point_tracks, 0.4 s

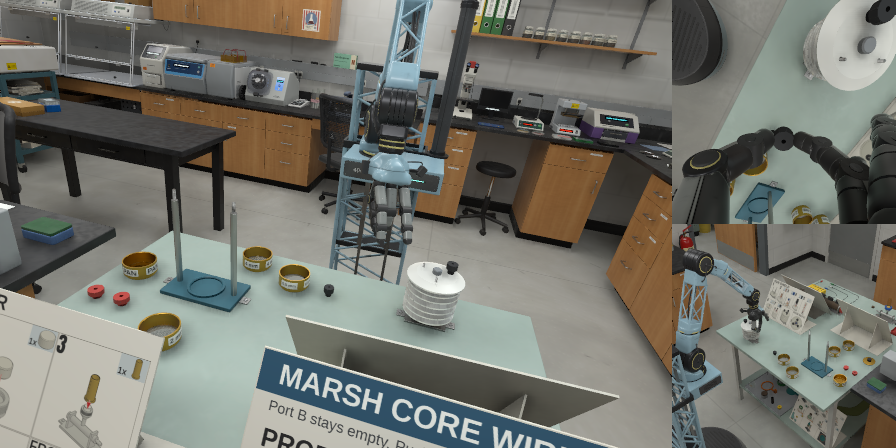R 106 -1 995, -13 95 28, 24 30 -92, 20, tips 0 -23 176, 30 106 171, 0 20 178, -30 95 175. Base. Camera 619, 11 -90 -43
0: (385.7, 174.6, 0.962)
1: (375.2, 220.2, 1.013)
2: (380.8, 225.1, 0.976)
3: (0.000, -0.023, 0.176)
4: (0.030, 0.106, 0.171)
5: (0.000, 0.020, 0.178)
6: (-0.030, 0.095, 0.175)
base: (0.000, 0.000, 0.000)

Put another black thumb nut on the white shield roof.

0: (427.3, 179.1, 0.894)
1: (414.9, 225.5, 0.955)
2: (419.0, 230.2, 0.932)
3: (0.000, -0.016, 0.173)
4: (0.030, 0.107, 0.171)
5: (0.000, 0.009, 0.174)
